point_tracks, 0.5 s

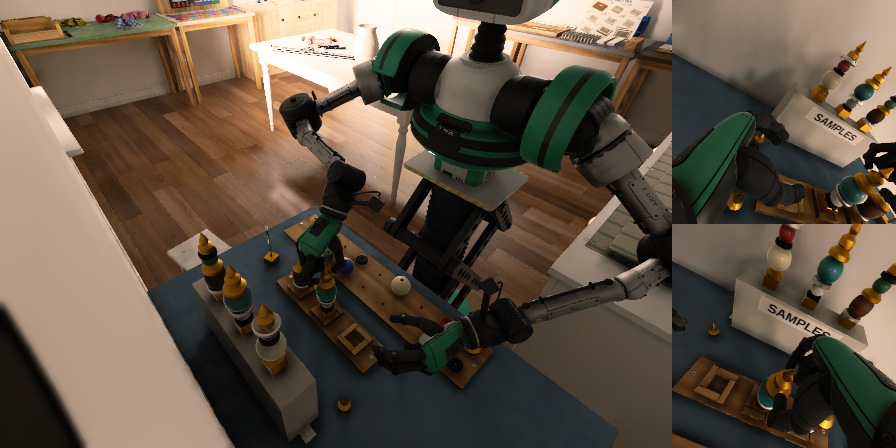R -22 118 732, 14 87 48, -76 40 -51, 20, tips 17 22 106, 17 72 108, 6 43 74, -10 40 66, -22 39 59. L 100 213 655, -83 -6 55, 48 -58 66, 64, tips 15 -7 125, 24 -86 126, 6 -86 125, -10 -40 66, -21 -39 60. Base. Camera 702, 1 -76 -66
0: (315.6, 230.1, 0.675)
1: (332.1, 273.7, 0.743)
2: (317.5, 282.8, 0.722)
3: (0.017, 0.022, 0.106)
4: (0.017, 0.072, 0.108)
5: (0.006, 0.043, 0.074)
6: (-0.010, 0.040, 0.066)
7: (-0.022, 0.039, 0.059)
10: (451.3, 350.9, 0.588)
11: (395.2, 317.7, 0.683)
12: (378.7, 352.6, 0.627)
13: (0.015, -0.007, 0.125)
14: (0.024, -0.086, 0.126)
15: (0.006, -0.086, 0.125)
16: (-0.010, -0.040, 0.066)
17: (-0.021, -0.039, 0.060)
base: (0.000, 0.000, 0.000)

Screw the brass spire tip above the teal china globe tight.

0: (307.2, 236.8, 0.657)
1: (324.5, 270.0, 0.747)
2: (324.8, 284.3, 0.716)
4: (0.017, 0.071, 0.108)
10: (411.9, 317.6, 0.636)
11: (364.4, 291.0, 0.730)
12: (346.5, 321.3, 0.674)
15: (0.006, -0.086, 0.126)
16: (-0.010, -0.040, 0.065)
17: (-0.021, -0.039, 0.059)
